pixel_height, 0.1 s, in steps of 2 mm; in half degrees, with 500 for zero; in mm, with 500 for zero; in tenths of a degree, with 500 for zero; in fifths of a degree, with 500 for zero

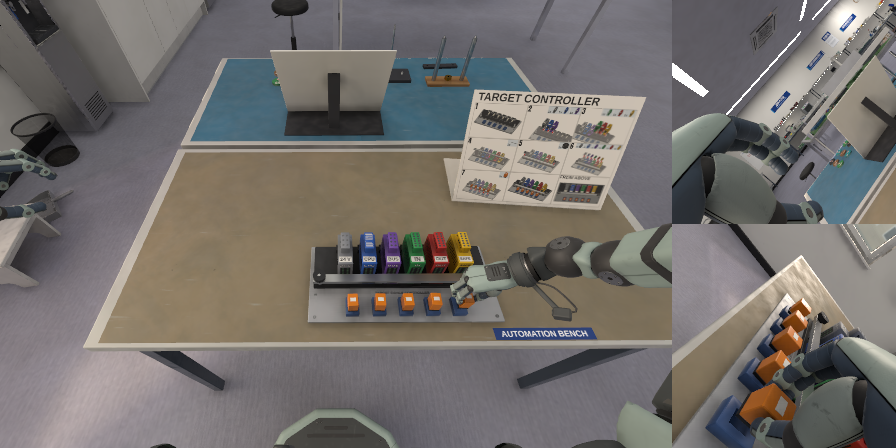R 277 607 264, -15 99 1, -99 -15 5, 17, tips 12 23 104, 20 52 106, 6 53 105, -9 36 47. L -418 310 296, 22 76 61, -27 65 -71, 34, tips 13 -16 104, 20 -63 105, 5 -63 105, -8 -34 55. Base. Head 0 53. Camera 1492, 0 80 61, 100 0 0

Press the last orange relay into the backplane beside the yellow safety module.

R464298438498500501486t502517495i499490497m499492497r500500500 L039189591500500500501t500500500i501500500m500500500r500500500 B500500500
